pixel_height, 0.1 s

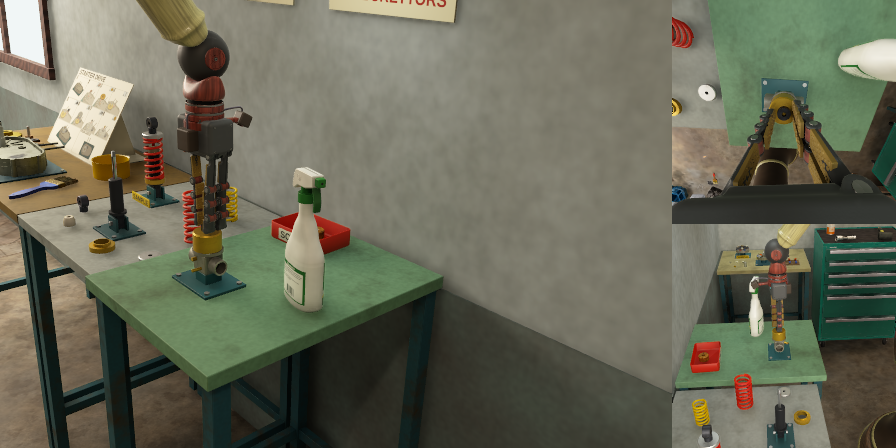R -207 411 1066, 0 100 0, 75 0 -66, 28. Camera 539, 2 36 93, 100 -5 0

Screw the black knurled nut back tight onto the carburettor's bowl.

R207216128500459499500
